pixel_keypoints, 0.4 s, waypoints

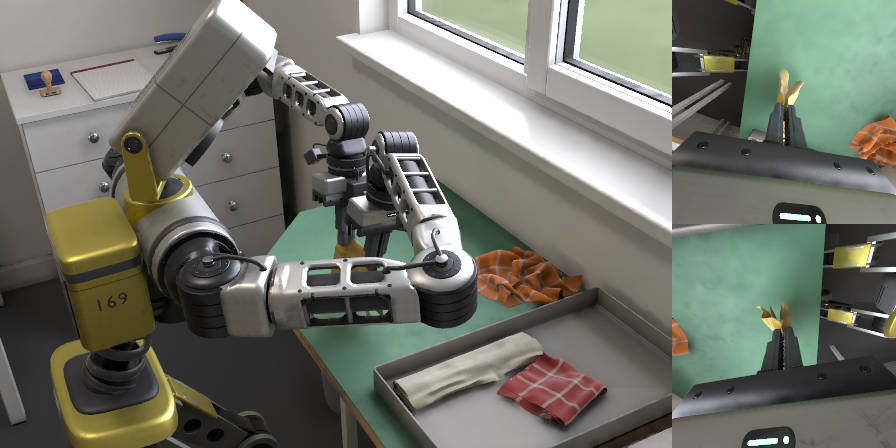R 62 61 1333, -14 83 54, -85 17 -49, 4. L 18 24 1399, 0 94 34, 86 -18 49, 4. Base. Camera 875, -5 -86 -50

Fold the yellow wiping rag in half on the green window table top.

R544474489527568481518570481 L500434488500533482486536478 B499500500
